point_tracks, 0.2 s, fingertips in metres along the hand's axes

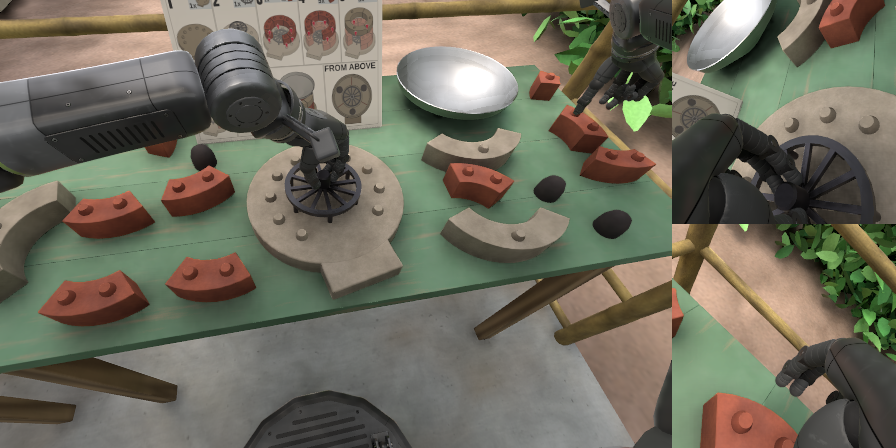R 534 -247 632, -4 56 82, 93 -28 23, 64, tips 15 7 124, 24 86 126, 6 86 125, -10 40 66, -22 39 60. L -20 -78 500, -4 57 82, -69 58 -44, 16, tips 15 -29 124, 24 -61 125, 6 -61 125, -10 -40 62, -21 -40 56. Base. Head -11 46. Camera 1247, 3 -56 -82
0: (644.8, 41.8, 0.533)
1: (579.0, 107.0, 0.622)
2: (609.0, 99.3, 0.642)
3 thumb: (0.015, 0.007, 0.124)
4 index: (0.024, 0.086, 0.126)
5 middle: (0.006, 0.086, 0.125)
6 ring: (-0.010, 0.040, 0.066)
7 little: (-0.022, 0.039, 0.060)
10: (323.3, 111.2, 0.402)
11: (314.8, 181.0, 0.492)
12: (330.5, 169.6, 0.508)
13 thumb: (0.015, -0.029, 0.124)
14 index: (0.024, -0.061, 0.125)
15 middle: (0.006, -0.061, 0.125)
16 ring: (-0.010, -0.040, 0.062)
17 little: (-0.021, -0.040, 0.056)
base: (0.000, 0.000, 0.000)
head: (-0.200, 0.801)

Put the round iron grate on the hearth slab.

0: (645.0, 41.9, 0.533)
1: (579.0, 107.1, 0.622)
2: (609.2, 99.3, 0.641)
5 middle: (0.007, 0.087, 0.125)
7 little: (-0.021, 0.039, 0.060)
10: (326.2, 109.2, 0.400)
11: (321.0, 177.2, 0.494)
12: (329.2, 169.8, 0.504)
13 thumb: (0.017, -0.044, 0.119)
14 index: (0.022, -0.053, 0.122)
15 middle: (0.006, -0.054, 0.122)
16 ring: (-0.010, -0.040, 0.059)
17 little: (-0.021, -0.039, 0.054)
head: (-0.202, 0.800)
